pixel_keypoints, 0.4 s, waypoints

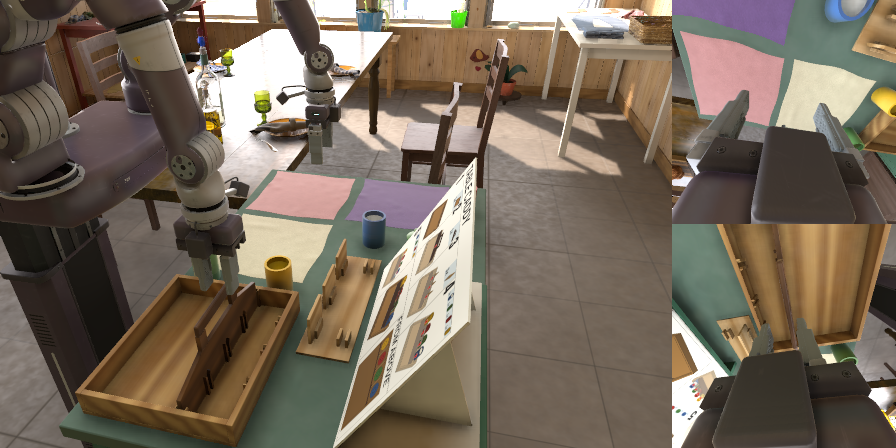R -192 96 838, 3 86 52, -97 -11 23, 36. L -34 -179 1239, 2 85 52, -21 51 -83, 94. Base. Camera 1538, -2 -85 -52

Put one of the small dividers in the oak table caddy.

R452487574472578569442571568 L484317500480403500490376500 B500500500
